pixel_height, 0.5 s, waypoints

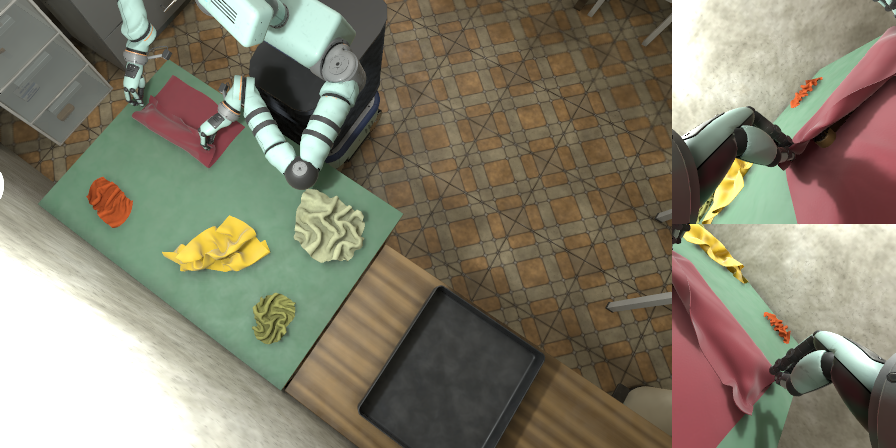R -606 1200 685, -12 93 -36, -29 -38 -88, 0, tips 10 38 101, 20 41 105, 2 42 106. L -395 1209 552, -32 89 -32, 63 46 63, 0, tips 10 -35 104, 18 -40 105, 2 -42 108. Base. Camera 1245, -1 97 25, 100 1 0

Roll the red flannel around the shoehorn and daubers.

R139101046t500499500i499500500m501499499 L209143030503500497501t508466480i496522487m503515491 B500500500
